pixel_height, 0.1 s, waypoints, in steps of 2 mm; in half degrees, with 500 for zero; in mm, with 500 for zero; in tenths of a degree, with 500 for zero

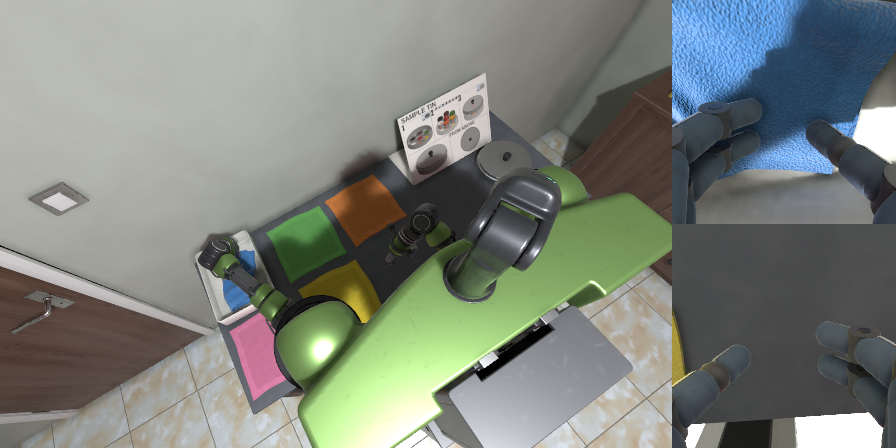R 114 1098 420, 0 100 0, 86 0 51, 43, tips 0 -30 145, 12 29 146, -12 29 146. L -502 1160 455, 1 100 -2, -17 2 98, 29, tips 0 23 145, 12 -23 146, -12 -23 147. Base. Camera 1980, -9 89 46, 99 10 0

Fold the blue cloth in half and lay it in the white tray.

R399257441500500501499t500499500i500500500 L239261405500500500501t500501500i500499500m500500500 B500500500
